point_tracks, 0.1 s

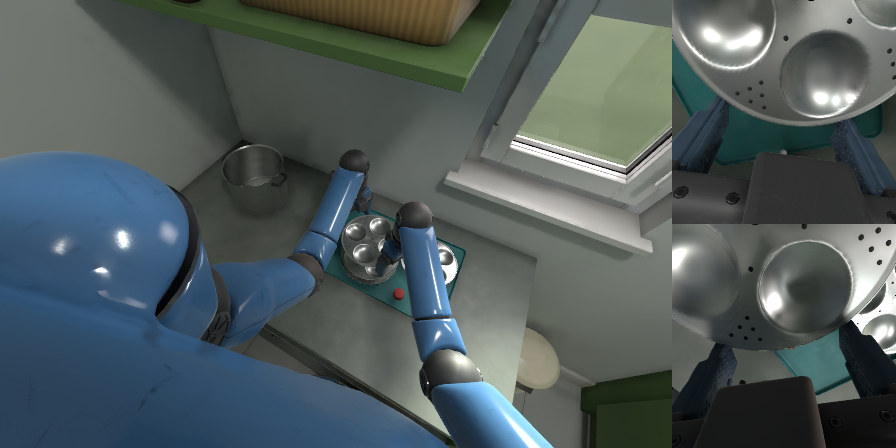R 167 109 820, -4 55 83, 81 -47 35, 94. L 56 -17 907, 4 62 78, -81 48 -34, 94. Base. Camera 876, 0 -59 -81
0: (402.4, 239.9, 0.720)
1: (377.7, 271.1, 0.800)
2: (406.9, 250.9, 0.839)
10: (353.0, 191.2, 0.813)
11: (338.1, 226.3, 0.888)
12: (366.3, 209.6, 0.927)
base: (0.000, 0.000, 0.000)

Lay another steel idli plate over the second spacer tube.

0: (400.7, 241.5, 0.728)
1: (376.2, 271.5, 0.810)
2: (405.2, 251.4, 0.849)
10: (353.3, 194.5, 0.822)
11: (338.8, 229.3, 0.895)
12: (366.6, 212.7, 0.934)
